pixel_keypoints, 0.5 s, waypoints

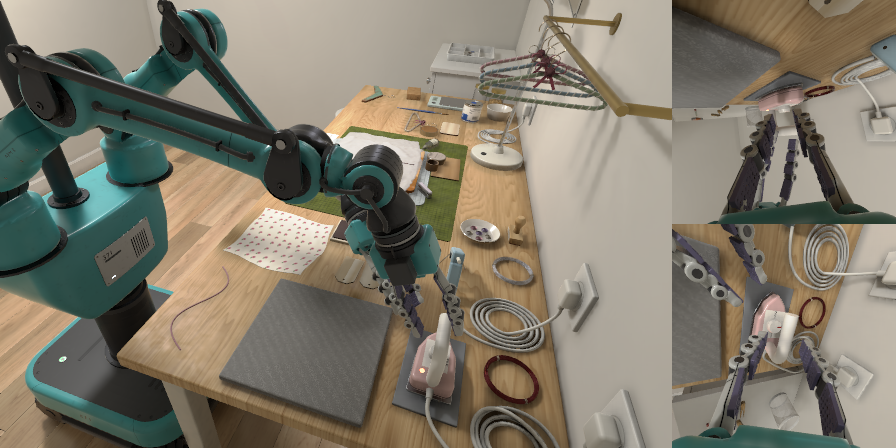R 151 150 583, 41 82 41, 85 -18 -50, 50. L 122 132 676, 41 84 -35, 86 -24 44, 28. Camera 579, 4 -81 -59

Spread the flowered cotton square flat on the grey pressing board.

R521474561527568554555555610 L506427547530505643517518632
